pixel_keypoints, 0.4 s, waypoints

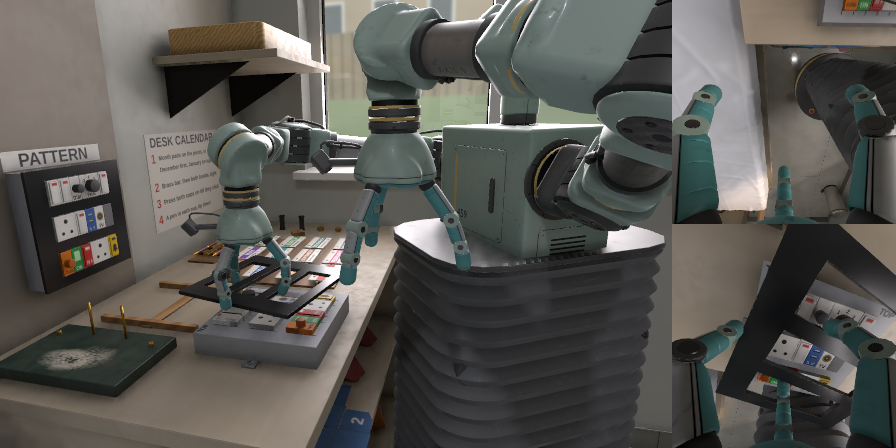R -153 113 760, 2 97 25, 46 -23 86, 99, tips 0 -58 147, 50 28 147, -50 28 147. L 71 38 536, 3 97 25, -26 -23 94, 142, tips 0 82 147, 71 -41 147, -71 -41 147. Base. Camera 398, -3 -97 -24

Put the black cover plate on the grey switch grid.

R421516491412635494438598488t500510500i480492499m520493499 L557399500534519500586578500 B500500500
